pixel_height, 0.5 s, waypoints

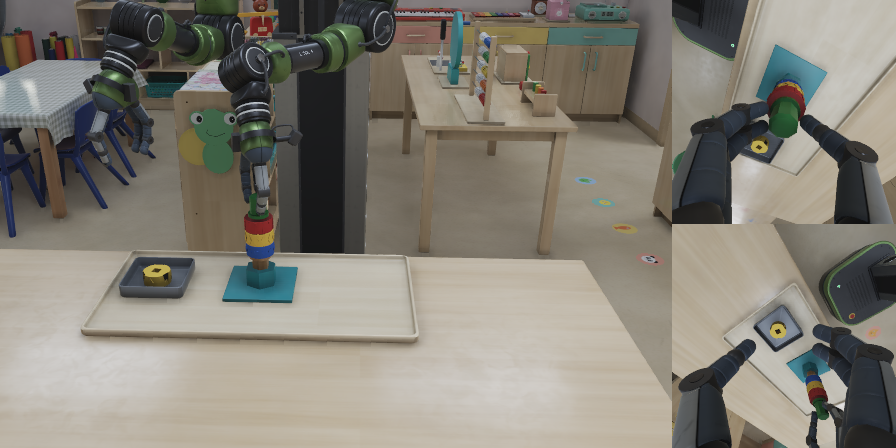R -395 418 1224, 0 100 0, 52 -1 85, 63, tips 0 -41 146, 12 39 147, -12 39 146. L -141 488 1156, -3 100 7, 32 7 -95, 34, tips 0 26 145, 12 -25 147, -12 -24 146. Base. Camera 671, 0 42 91, 100 -1 0

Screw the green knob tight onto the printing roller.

R122151253500500500501t500500500i500501500m500501500 L256199184500344500504t500501501i500498500m500498500 B500500500
